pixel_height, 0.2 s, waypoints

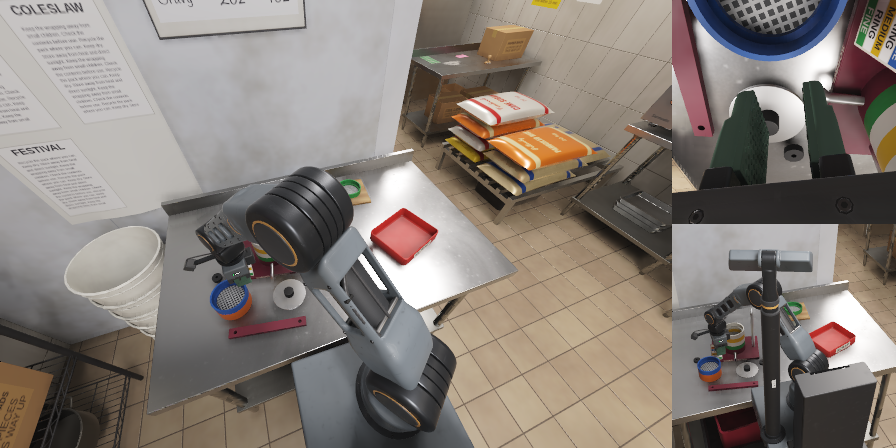R -261 613 353, -1 100 0, -42 0 91, 26. Base. Head -18 48. Camera 747, 0 75 67, 100 0 0

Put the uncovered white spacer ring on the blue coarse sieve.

R249259152500511500500 B500500500
